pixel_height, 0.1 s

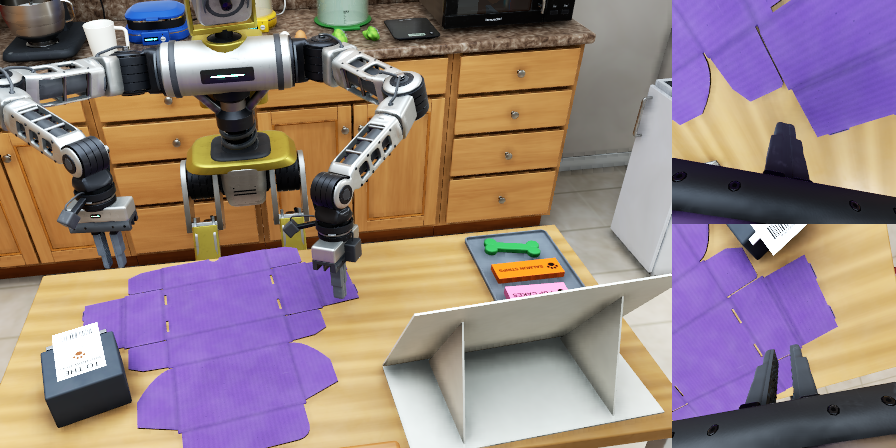R -434 713 913, 4 99 -11, -100 4 1, 16. L -13 790 901, 5 98 -17, 42 13 90, 0. Base. Camera 840, -1 57 82, 100 3 0

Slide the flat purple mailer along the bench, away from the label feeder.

R105286088497504499484 L339289051499500500501 B500500500
